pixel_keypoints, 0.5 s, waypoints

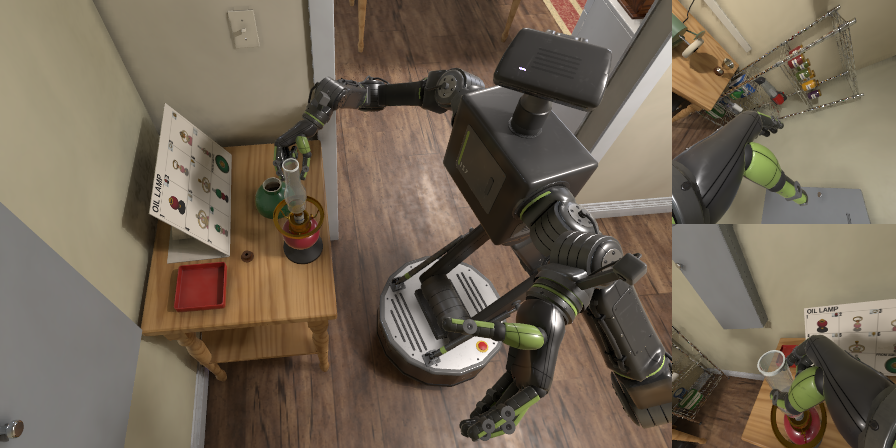R -109 -121 1094, 4 99 12, -100 4 -1, 20, tips 15 22 124, 14 70 125, 6 45 63, -10 43 56, -22 42 51. L 146 173 501, -98 16 -12, -18 -97 18, 96, tips 15 12 123, 21 -106 124, 4 -106 125, -13 -107 122, -28 -104 102. Base. Camera 1195, -2 -55 -84

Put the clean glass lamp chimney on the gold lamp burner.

R455370531462441531452442531t501515497i503485496r500499500l500500500 L722694500615649500638805500 B500500500
